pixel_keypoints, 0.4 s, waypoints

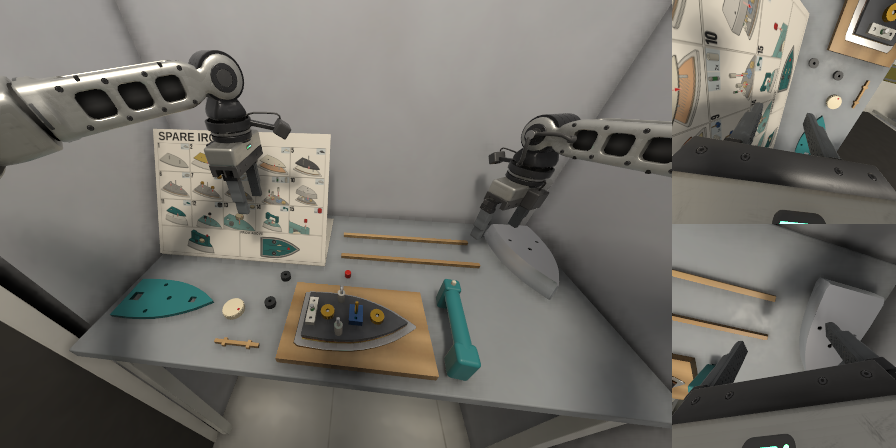R 370 7 517, -1 79 61, 93 -22 29, 110. L -175 -52 456, 0 79 61, -9 61 -79, 58. Base. Camera 412, 0 -79 -61

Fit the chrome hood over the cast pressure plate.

R728444495666510542725514452 L397371500 B500500500
